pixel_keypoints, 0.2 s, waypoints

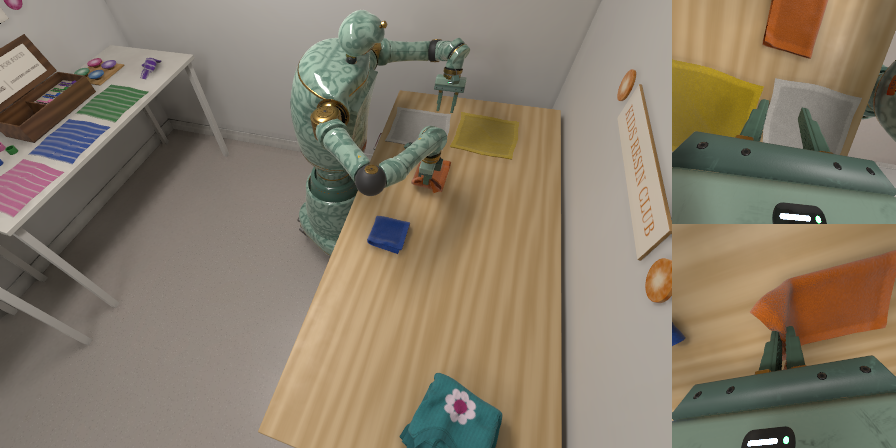R 340 -165 1373, 11 55 83, 37 -80 48, 8. L 436 -460 1457, -2 80 60, -94 -22 26, 43. Base. Camera 1894, -8 -60 -80

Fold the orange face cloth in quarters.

R595384504591423502592419499 L614278504600323503616326503 B500500500
